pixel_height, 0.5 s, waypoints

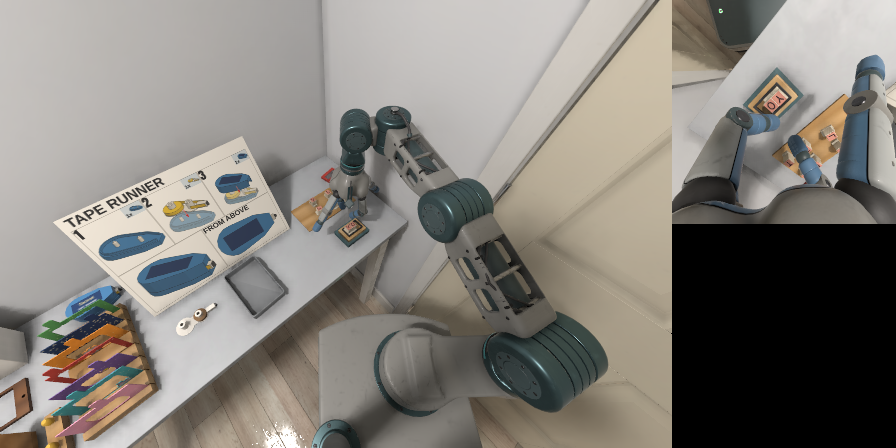R 35 602 469, -3 100 -3, -65 1 76, 22, tips 0 -21 157, 115 0 146, 0 21 157, -117 0 144. Base. Camera 684, 0 82 57, 100 0 0

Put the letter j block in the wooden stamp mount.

R327183075503498496501t500500500i508500493m500500500r493500495 B500500500
